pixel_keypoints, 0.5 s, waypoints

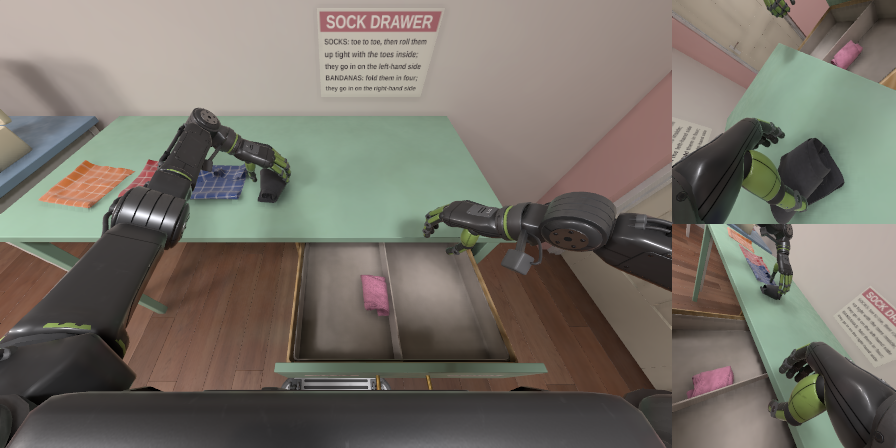R 234 38 505, -9 53 84, -66 -67 35, 42, tips 15 18 125, 21 76 125, 4 75 125, -13 76 122, -27 78 109. L -209 -145 714, 8 43 90, -100 2 8, 91, tips 15 7 124, 21 -100 125, 4 -99 126, -13 -100 122, -28 -100 105. Base. Head 0 52. Camera 720, 0 -61 -79

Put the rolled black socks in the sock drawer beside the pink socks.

R640472497619536496594503502t500500500i500500500m500500500r500500500l500501500 L419392505419434503450431506t500500500i500500500m500500500r500500500l500500500 B500500500 E501500
